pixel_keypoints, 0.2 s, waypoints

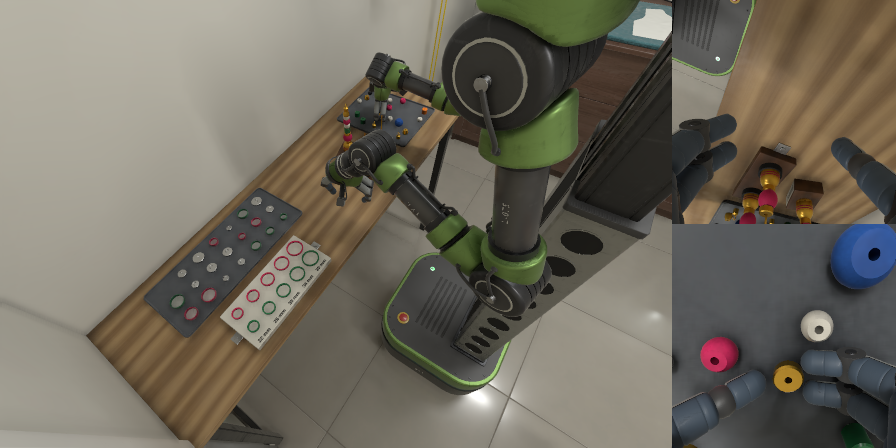R 169 -403 1236, 7 56 83, -23 82 -53, 23, tips 0 -21 129, 12 20 131, -12 20 131. L 35 -84 896, 14 32 94, -97 -15 19, 71, tips 0 45 145, 12 -43 146, -12 -43 147. Base. Camera 1629, -8 -56 -82

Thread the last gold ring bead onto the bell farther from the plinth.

R546295501545334498543342503t500505501i500492500m500494500 L506421501494449502530456499t500500500i500500500m500500500 B500499500
